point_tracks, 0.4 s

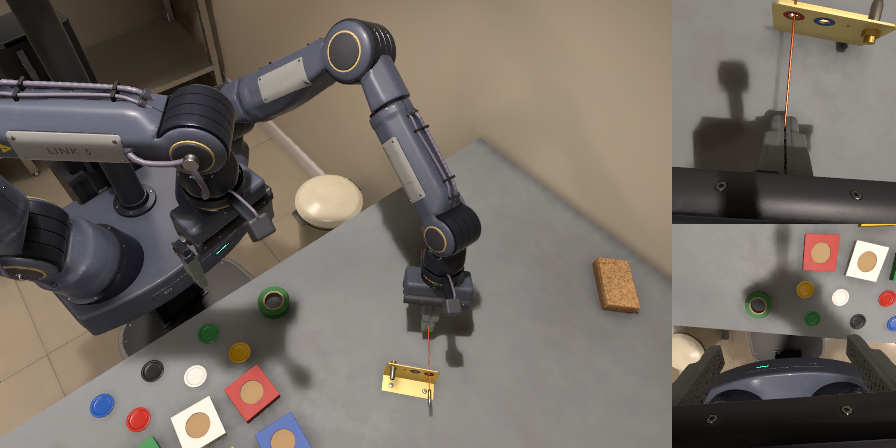R -142 36 651, -2 58 81, -67 60 -44, 110. L 169 183 862, -4 78 63, -100 -8 4, 0. Base. Camera 851, 1 -58 -81
0: (216.8, 194.2, 0.554)
1: (267.4, 221.0, 0.680)
2: (195.6, 279.3, 0.623)
10: (438.5, 276.4, 0.787)
11: (421.5, 321.9, 0.863)
12: (432.4, 322.9, 0.862)
base: (0.000, 0.000, 0.000)

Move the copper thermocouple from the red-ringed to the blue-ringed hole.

0: (216.7, 194.0, 0.554)
1: (267.4, 221.0, 0.680)
2: (195.7, 279.2, 0.623)
10: (438.6, 252.6, 0.812)
11: (421.9, 298.5, 0.888)
12: (432.5, 299.4, 0.888)
